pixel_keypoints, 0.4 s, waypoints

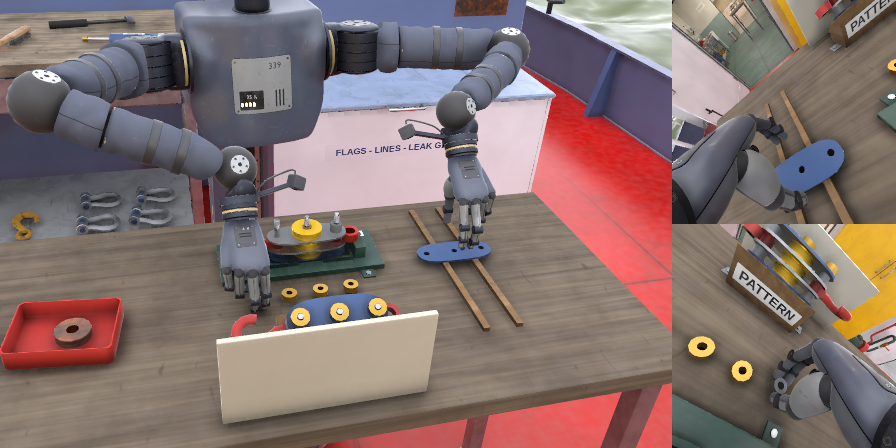R -134 125 1123, -4 84 53, 25 53 -81, 16, tips 15 31 125, 24 62 126, 6 62 126, -10 41 66, -22 39 59. L 228 10 1250, -3 85 53, -25 -52 82, 75, tips 15 -1 124, 24 -92 125, 7 -92 125, -10 -40 66, -21 -39 60. Base. Camera 734, 4 -84 -54

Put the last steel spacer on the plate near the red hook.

R418519498419601493421612504t501513496i499493498m500494498r500500495l501501497 L628422500609487502631528498t500500500i500500500m500500500r500500500l500500500 B500500500
